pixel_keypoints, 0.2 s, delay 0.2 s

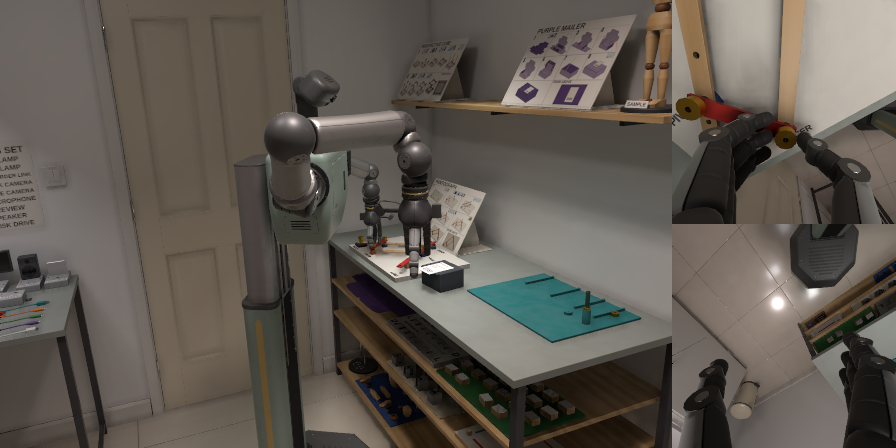R 186 82 1252, 5 96 26, 20 -27 94, 126, tips 0 -75 145, 23 74 147, 0 74 147, -23 74 147. L 163 80 2376, 6 96 27, -30 27 -91, 27, tips 0 23 145, 23 -21 147, 0 -21 147, -23 -21 147. Base. Camera 800, -5 -96 -27

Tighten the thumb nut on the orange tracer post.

R578476500576567500580536500 L535486500535527504536524497t500493498i500504499m500505499r500504499 B500500500
